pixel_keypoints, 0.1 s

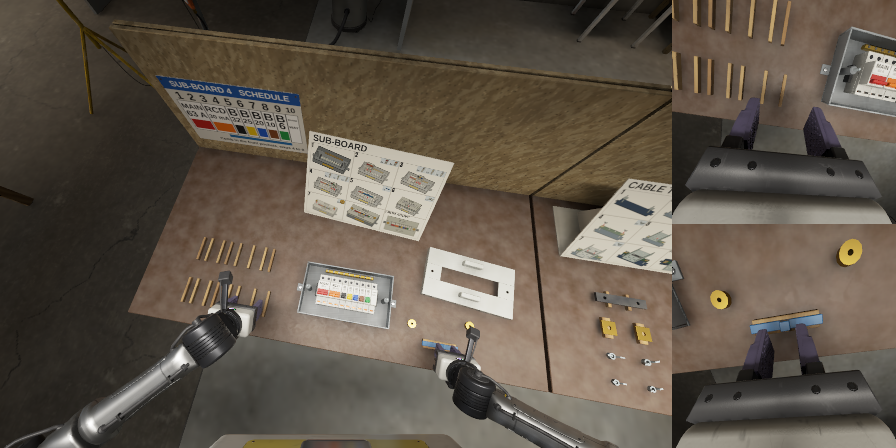R 308 362 747, 6 -1 100, 99 16 -6, 30. L -232 212 683, 7 -6 100, 99 14 -6, 56. Base. Head 0 69. Camera 890, 0 -36 -93

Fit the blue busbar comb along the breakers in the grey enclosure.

R625727500599687500617692500 L386651500423623500395617500 B500500500
